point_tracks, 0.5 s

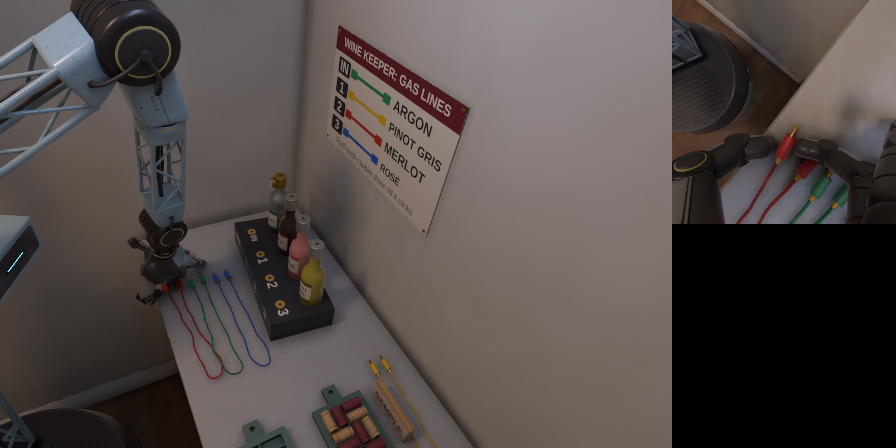R -469 177 1175, -28 64 72, 44 -58 69, 24, tips 0 -26 156, 30 124 157, 0 21 160, -30 125 157. Base. Camera 942, 12 -76 -64
0: (162.8, 263.0, 1.089)
1: (157.2, 293.6, 1.160)
2: (168.7, 282.6, 1.190)
3: (0.000, -0.026, 0.156)
4: (0.030, 0.124, 0.157)
5: (0.000, 0.021, 0.160)
6: (-0.030, 0.125, 0.157)
base: (0.000, 0.000, 0.000)

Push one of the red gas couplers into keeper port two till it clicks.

0: (163.1, 263.6, 1.091)
1: (159.4, 292.3, 1.168)
2: (167.5, 284.4, 1.189)
3: (0.000, -0.022, 0.157)
4: (0.030, 0.125, 0.157)
5: (0.000, 0.012, 0.160)
